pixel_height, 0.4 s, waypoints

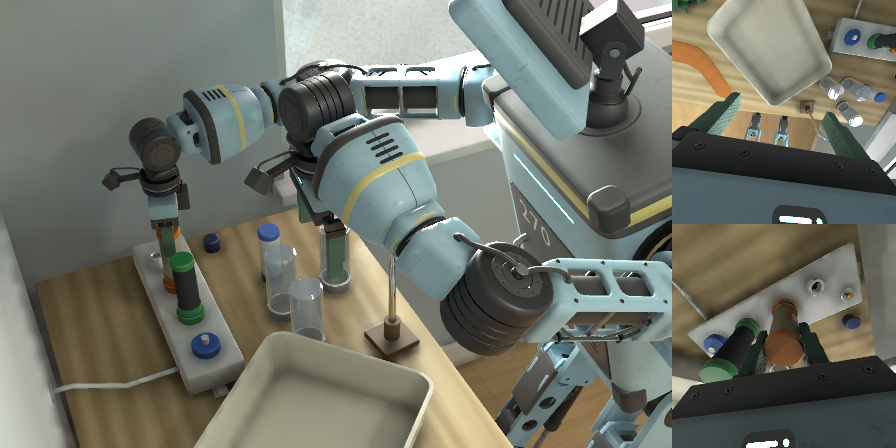R -314 1045 1232, -1 100 -1, -19 1 98, 41. L -31 775 911, 0 100 0, -33 0 95, 110. Base. Camera 1201, -1 63 77, 100 1 0

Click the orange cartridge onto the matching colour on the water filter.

R169243147501500499490 L315239426500500500500 B500500500
